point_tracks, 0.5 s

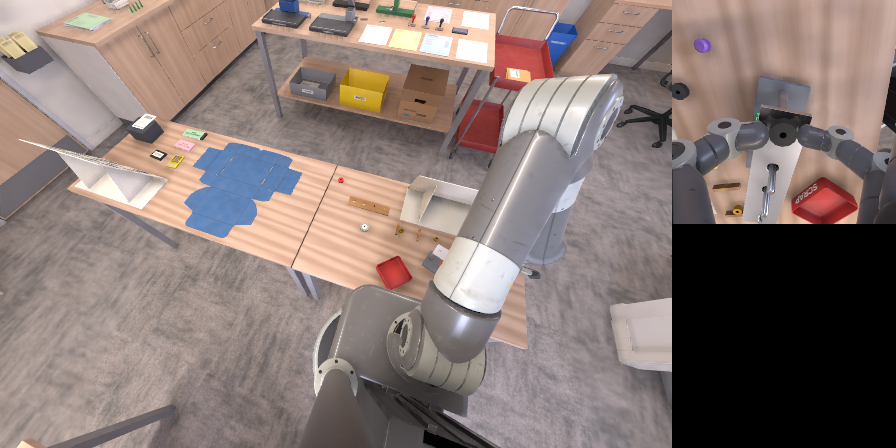R 514 183 819, 0 48 88, -49 77 -42, 24, tips 0 -26 157, 30 112 168, 0 22 159, -30 111 168. Base. Camera 1722, 0 -48 -88
0: (498.4, 263.1, 0.713)
1: (478.6, 268.6, 0.828)
2: (475.8, 279.1, 0.809)
3: (0.000, -0.026, 0.157)
4: (0.030, 0.112, 0.168)
5: (0.000, 0.022, 0.159)
6: (-0.030, 0.111, 0.168)
base: (0.000, 0.000, 0.000)

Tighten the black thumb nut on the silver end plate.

0: (498.9, 263.1, 0.713)
1: (474.4, 269.0, 0.827)
2: (481.1, 279.0, 0.809)
3: (0.000, -0.022, 0.157)
4: (0.030, 0.124, 0.158)
5: (0.000, 0.019, 0.159)
6: (-0.030, 0.124, 0.157)
base: (0.000, 0.000, -0.001)
